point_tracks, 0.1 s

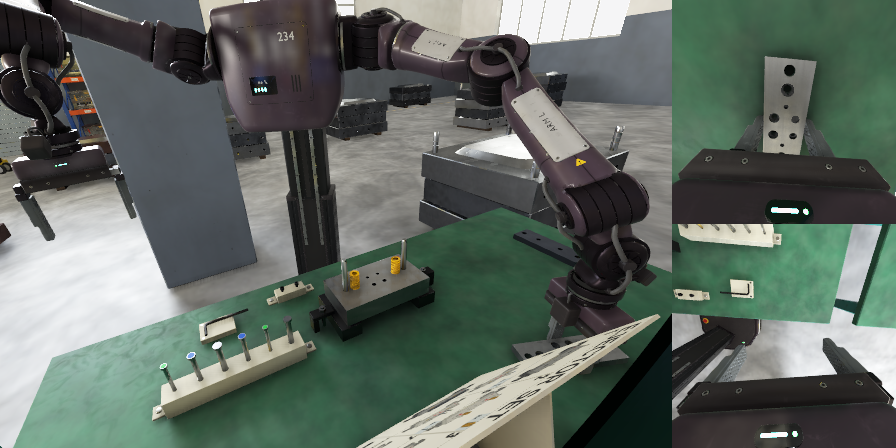R -429 -5 538, 7 89 45, -82 31 -48, 110. L 406 221 535, 7 89 45, 10 45 -89, 56. Base. Camera 481, -7 -89 -45
0: (57.7, 152.5, 0.484)
1: (132.8, 209.5, 0.570)
2: (43.4, 232.4, 0.507)
10: (588.9, 295.8, 0.480)
11: (586.0, 368.4, 0.501)
12: (552.0, 332.8, 0.569)
base: (0.000, 0.000, 0.000)

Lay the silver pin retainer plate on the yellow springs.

0: (57.6, 152.6, 0.484)
1: (132.7, 209.5, 0.570)
2: (43.4, 232.5, 0.507)
10: (588.1, 288.9, 0.477)
11: (582.6, 359.7, 0.502)
12: (553.1, 329.3, 0.561)
